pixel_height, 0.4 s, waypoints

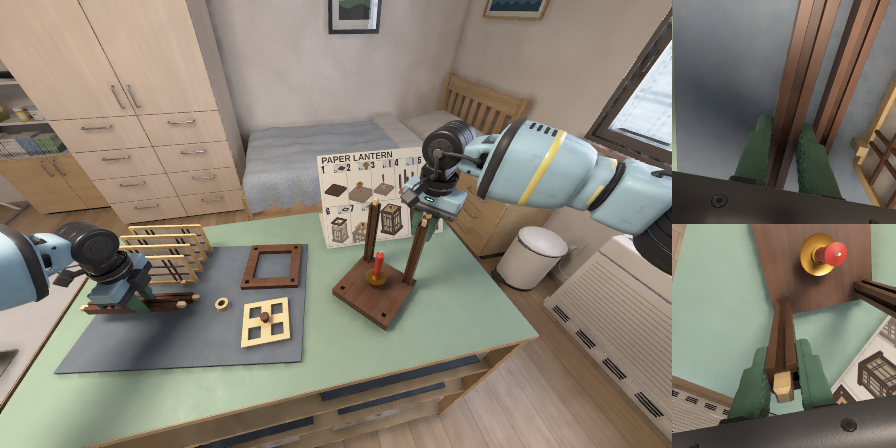R 197 388 413, 0 100 0, -79 1 62, 22. L -452 531 317, 2 100 0, -3 0 100, 21. Base. Camera 608, 0 66 75, 100 0 0

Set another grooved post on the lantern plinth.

R421232218500500500514 L175286122489514477479 B500500500
